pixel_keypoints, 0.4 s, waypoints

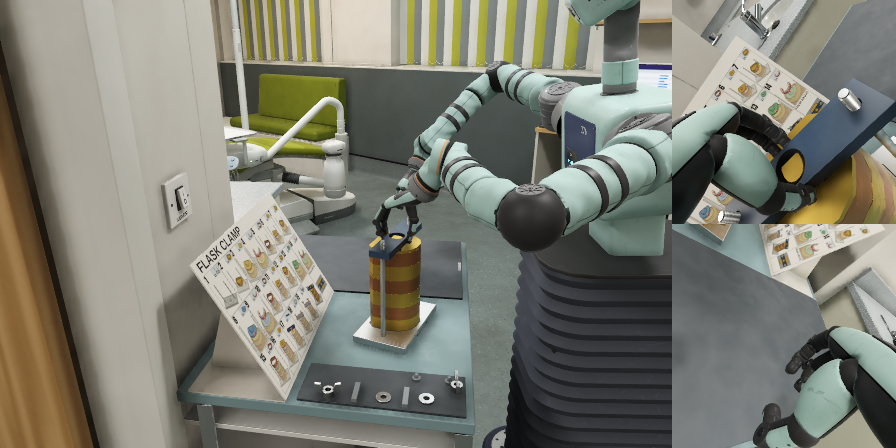R 211 -46 1570, 4 94 35, -82 23 -52, 21, tips 13 16 91, 14 63 91, 6 36 63. L 128 25 1114, -1 93 36, 89 18 -43, 38, tips 13 -14 105, 18 -64 105, 3 -65 105. Base. Camera 1396, -4 -94 -35

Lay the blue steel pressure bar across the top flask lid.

R570417500576473501564478498t500499499i500500500m500500500 L563435501576522498545512503t500508500i500493500m500493500 B500500500
